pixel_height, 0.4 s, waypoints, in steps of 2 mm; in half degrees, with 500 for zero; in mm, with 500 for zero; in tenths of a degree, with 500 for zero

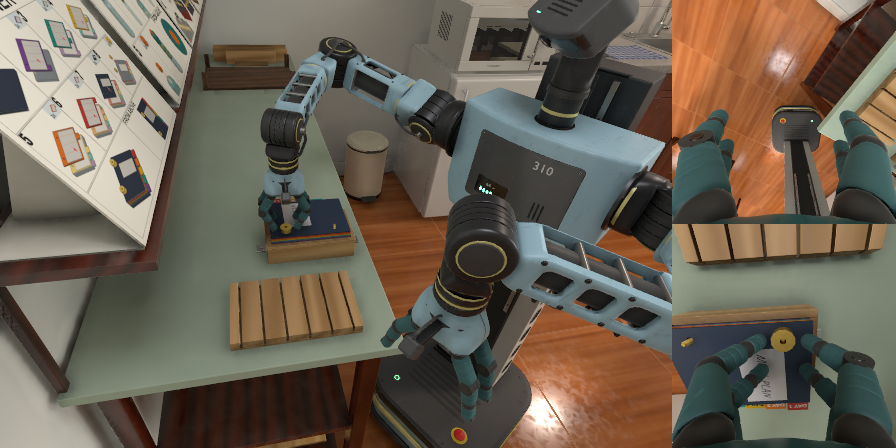R -82 557 707, 0 100 0, -99 0 -16, 35, tips 19 -26 131, 19 25 131, -19 26 131, -19 -25 131. L 156 467 299, 0 100 0, -67 0 74, 112, tips 19 66 131, 19 -66 131, -19 -66 131, -19 66 131. Base. Camera 1449, 4 62 78, 100 -6 0

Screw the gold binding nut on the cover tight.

R278222444500399500501t500500500i500500500m500499500r500500500 L433363491500500500500 B500500500
